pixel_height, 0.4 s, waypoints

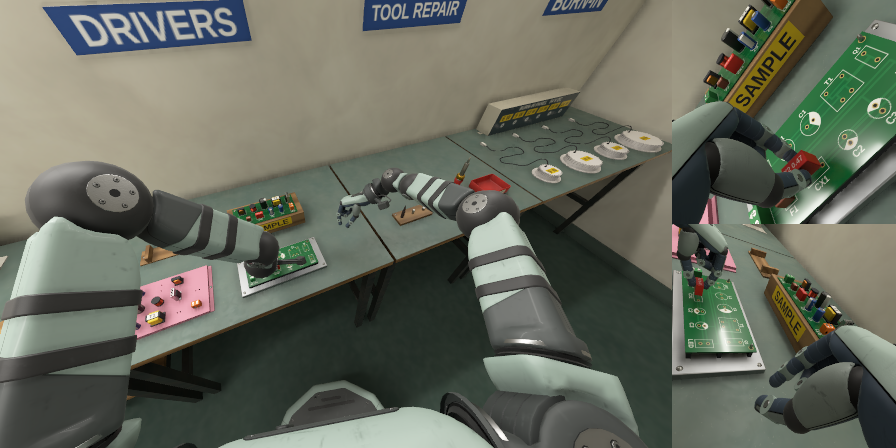R 27 543 475, -25 90 -36, -93 -12 35, 4, tips 13 27 104, 13 51 106, 6 37 62, -9 34 55. L -186 593 349, 0 100 0, 40 0 -92, 2, tips 13 -29 104, 14 -49 105, 5 -38 53, -9 -36 47. Base. Camera 650, 0 76 66, 100 0 0

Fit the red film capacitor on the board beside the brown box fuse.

R343222107500500500501t500500500i500500500m500499500r500500500 L273264057500500500499t501490496i502510496m500501501r500500501 B500500500
